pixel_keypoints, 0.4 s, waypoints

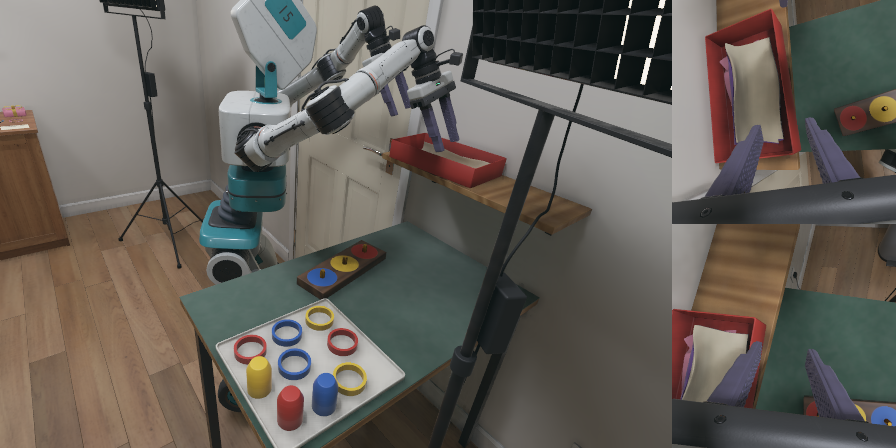R 294 -218 1016, 37 86 35, -73 50 -47, 57. L 197 -352 1161, 39 87 32, -75 50 -45, 55. Base. Camera 723, 8 -87 -48

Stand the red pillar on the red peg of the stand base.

R569366449591424455570445437 L550267500 B500500500
